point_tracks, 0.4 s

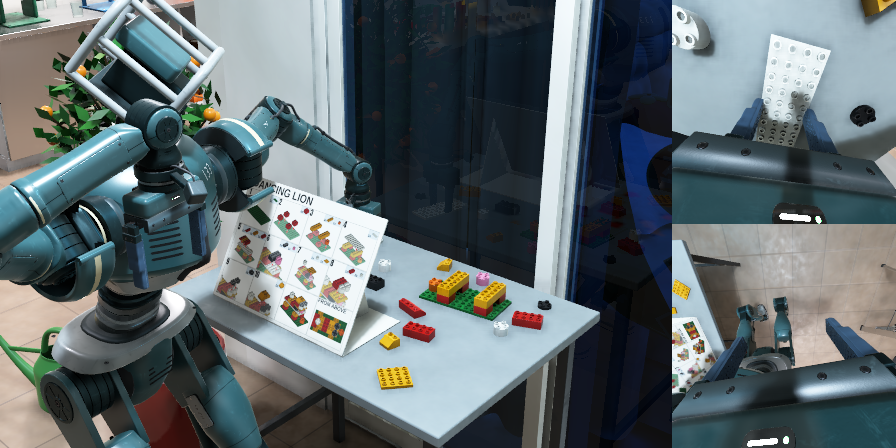R -239 56 1243, 3 91 41, -55 36 -76, 110. L 60 54 2252, 3 91 40, -87 -18 47, 56. Base. Camera 988, -3 -91 -41
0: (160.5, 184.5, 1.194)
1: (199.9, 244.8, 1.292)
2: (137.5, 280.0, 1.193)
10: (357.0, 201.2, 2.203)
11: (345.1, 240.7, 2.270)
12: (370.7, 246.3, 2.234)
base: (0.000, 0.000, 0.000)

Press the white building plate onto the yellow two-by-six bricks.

10: (366.4, 190.2, 2.161)
11: (354.9, 231.9, 2.221)
12: (379.5, 235.1, 2.198)
